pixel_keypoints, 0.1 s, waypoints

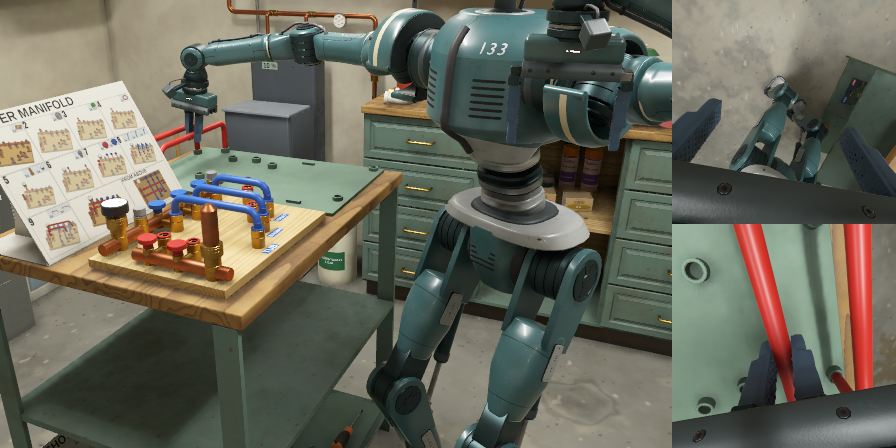R -377 -232 1720, -12 89 43, -91 -27 31, 15. L 283 -110 814, 1 92 38, -95 -12 30, 110. Base. Camera 1399, 0 -92 -39

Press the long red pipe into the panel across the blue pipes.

R359300500362367500353364498 L736219500670361500779374499 B500500500
